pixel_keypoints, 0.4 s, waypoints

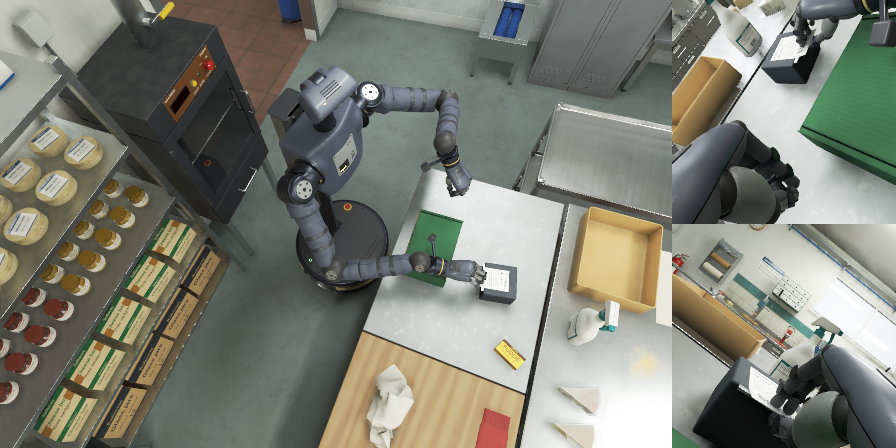R 502 181 1420, 73 43 53, 65 -19 -74, 3, tips 15 39 123, 21 56 125, 4 57 124, -12 54 122, -28 55 109. L 433 -116 1501, 7 39 92, -62 -71 35, 0, tips 15 -41 124, 21 -51 126, 4 -49 125, -13 -51 122, -27 -53 110. Base. Camera 1483, -11 -44 -89

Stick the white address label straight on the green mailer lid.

R620552483638571482641570487t500505498i499493498m500498499r500498499l500499500 L621428500612450500616455500t501497499i500503499m500501500r500500500l500500500 B500500500
